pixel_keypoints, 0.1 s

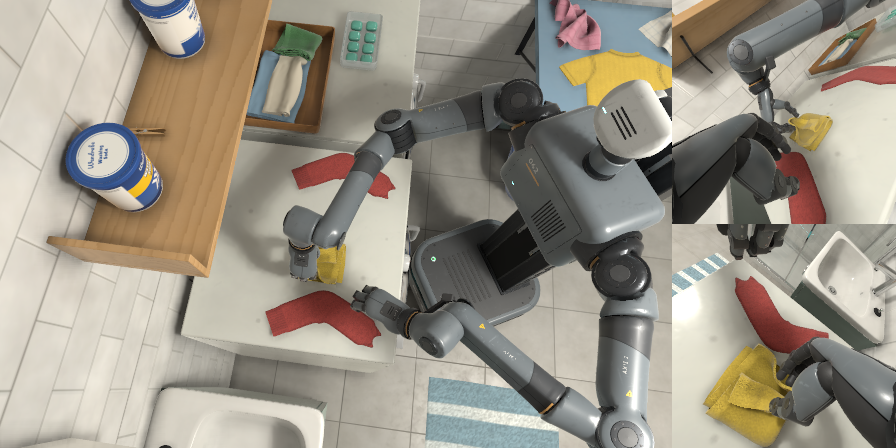R -62 94 1210, 7 -7 100, -16 98 8, 27, tips 17 25 124, 25 68 125, 6 68 125, -14 68 121. L 92 193 1104, -19 22 96, 82 57 3, 34, tips 17 -22 123, 26 -73 125, 6 -72 124, -15 -72 121. Base. Camera 2095, 0 -33 -94

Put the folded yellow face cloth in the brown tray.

R470559487477536489473566488t500498500i500504500m500503500r500504500 L552613500545626500529609500t500500500i500500500m500500500r500500500 B500500500
